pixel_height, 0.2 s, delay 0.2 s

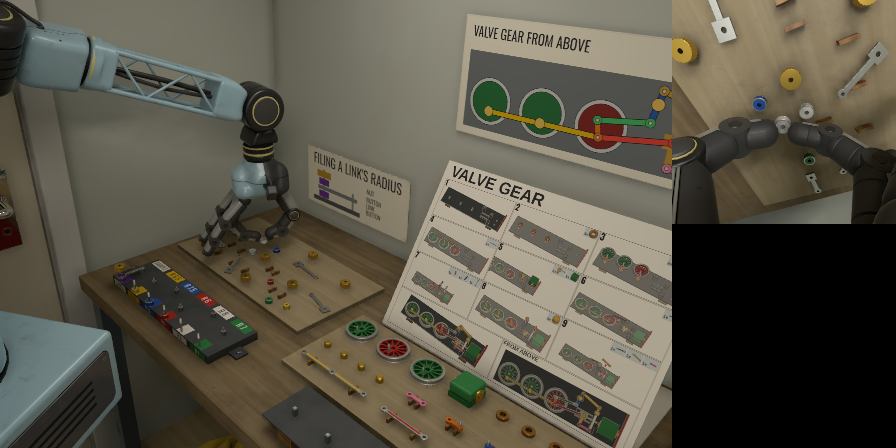R -145 574 1112, 0 100 0, -95 0 -30, 7, tips 0 -17 158, 30 114 165, 0 13 160, -30 115 165. Base. Camera 612, 1 44 90, 100 -1 0

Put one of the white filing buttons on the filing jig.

R236244076500503500493t500503498i500491506m500495498r500490506 B500500500
